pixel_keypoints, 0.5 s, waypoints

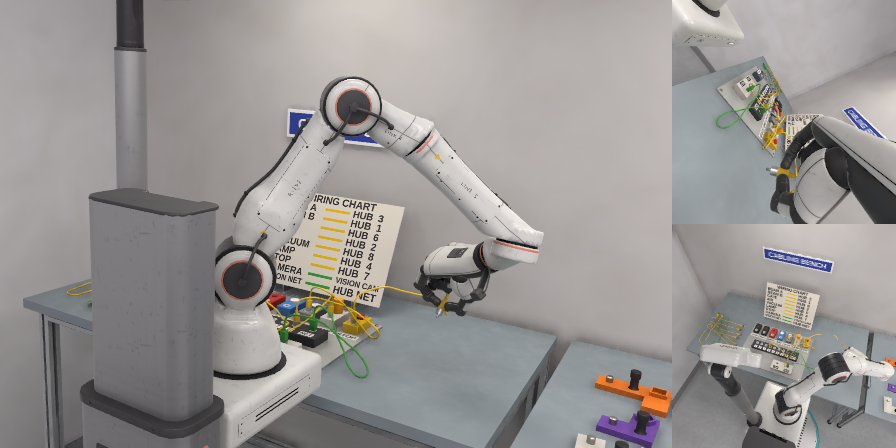R 240 185 1473, 5 74 68, -78 -39 48, 0, tips 25 51 154, 27 80 156, 9 64 89, -15 61 79, -32 60 72. Base. Camera 671, 6 -97 -22

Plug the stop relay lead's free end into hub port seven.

R611563511634605508627600512t504523487i503480488m500500500r500500500l501500500 B500500500
